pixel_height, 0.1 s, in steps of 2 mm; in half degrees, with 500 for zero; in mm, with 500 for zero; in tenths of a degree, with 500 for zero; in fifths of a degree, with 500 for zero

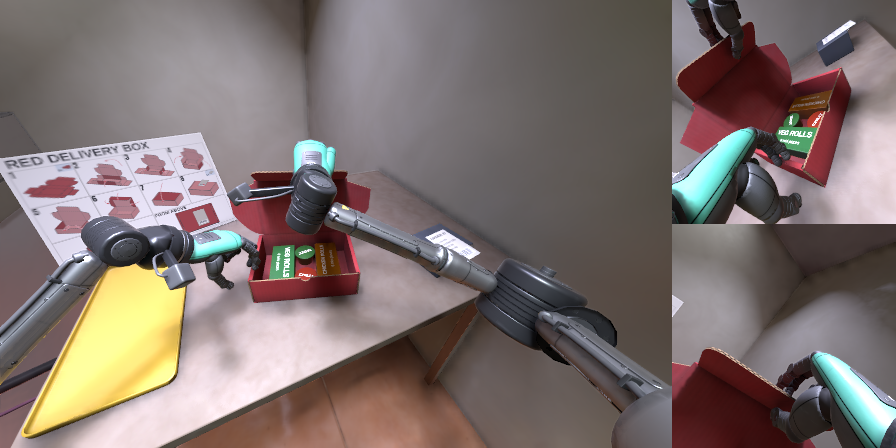R -57 196 473, -5 64 76, -3 -77 64, 17, tips 15 29 124, 24 61 126, 6 61 125, -10 42 59, -22 40 53. L -194 369 332, 9 98 15, -56 17 -81, 44, tips 15 -17 124, 24 -77 125, 6 -76 125, -10 -40 66, -22 -39 60. Base. Head -10 26. Camera 1273, 2 57 82, 100 -3 0

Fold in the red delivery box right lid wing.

R307174538503500500527t501488500i500516499m500515501r500499504l501499504 L241277445496500501505t500500500i500501500m500491504r500500500l500500500 B500500500 E501501
